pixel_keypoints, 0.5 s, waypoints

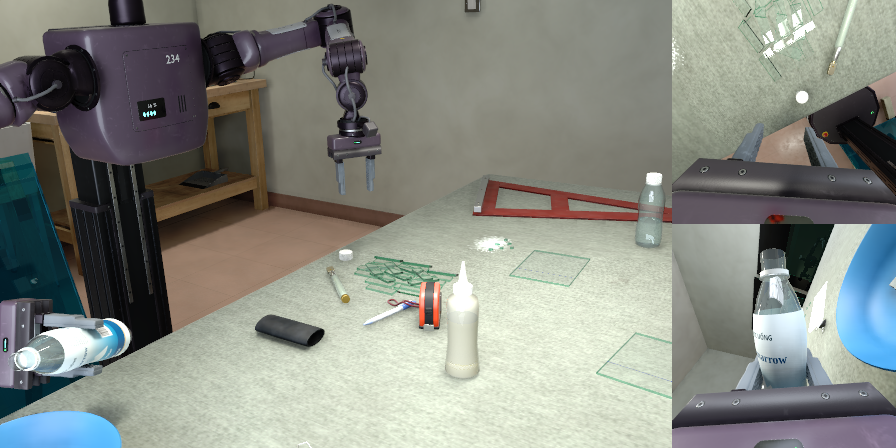R -314 157 852, 97 2 -22, -2 100 -2, 48. L 45 -83 1497, 6 95 32, -95 15 -28, 56. Camera 552, -5 -95 -32

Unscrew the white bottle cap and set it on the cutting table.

R172675495253647494252721495 L516365500
